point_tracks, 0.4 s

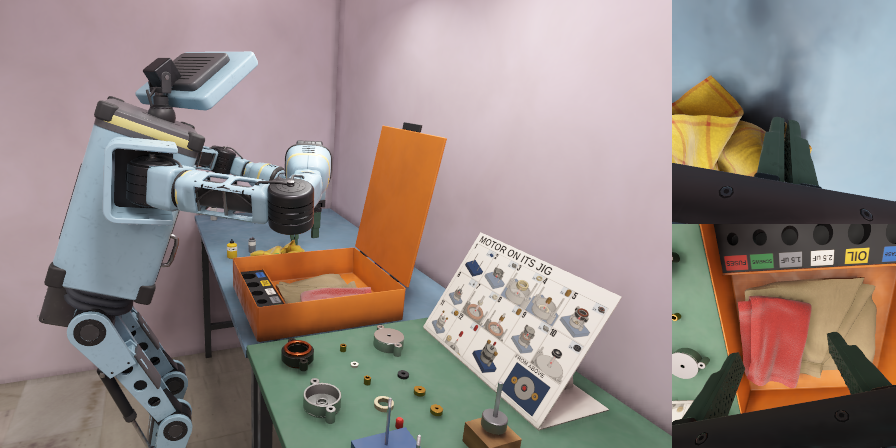R -80 14 1306, -5 96 28, -52 -26 81, 81. L -163 72 1844, -4 96 29, 98 -2 19, 3. Base. Camera 642, 5 -96 -28
0: (307.3, 185.5, 1.273)
1: (314.9, 233.0, 1.265)
2: (297.6, 223.2, 1.347)
10: (293.7, 211.7, 1.810)
11: (296.1, 241.2, 1.846)
12: (290.3, 241.4, 1.842)
base: (0.000, 0.000, 0.000)

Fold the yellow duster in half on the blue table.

0: (307.4, 185.4, 1.273)
1: (315.0, 233.0, 1.265)
2: (297.7, 223.2, 1.347)
10: (291.5, 199.6, 1.783)
11: (294.1, 229.7, 1.821)
12: (287.8, 230.0, 1.814)
